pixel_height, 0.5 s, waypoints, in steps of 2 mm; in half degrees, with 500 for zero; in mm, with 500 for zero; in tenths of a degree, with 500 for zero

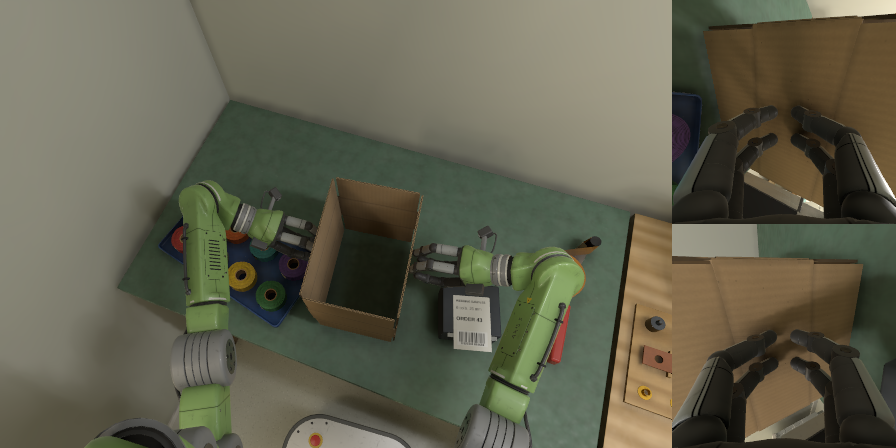R 115 890 324, -87 42 25, 41 91 -10, 14, tips 18 -15 147, 18 15 146, -18 15 147, -18 -15 147. L -98 893 370, 88 42 -23, 40 -91 -12, 14, tips 19 15 146, 18 -15 146, -18 -15 146, -18 16 147. Base. Camera 1901, -6 90 43, 100 6 0

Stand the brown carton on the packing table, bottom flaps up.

R426268500499500500506t500497502m500500500r500497501 L309247499499500501509t499506502i500501500m500500500r500499500 B500500500
